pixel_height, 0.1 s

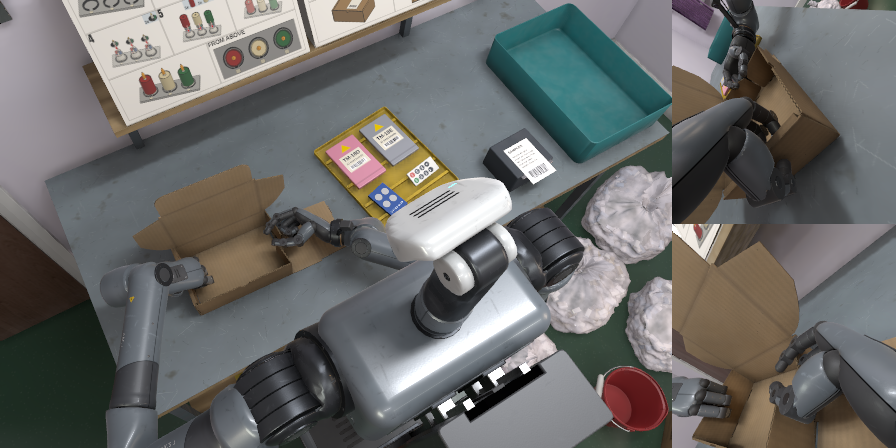R -115 1123 517, -87 16 -47, -46 9 88, 6, tips 22 33 118, 25 65 123, 6 45 63, -14 43 56. L -296 1153 413, -14 97 21, -89 -3 -45, 5, tips 17 -30 107, 25 -53 104, 6 -51 68, -14 -43 54. Base. Camera 1189, 2 90 44, 100 -3 0

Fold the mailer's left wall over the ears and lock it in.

R272239059499500499504t497496501i500500500m500500500r500500500 L193287016493500503495t503484493i499502499m500502500r500500502 B500500500
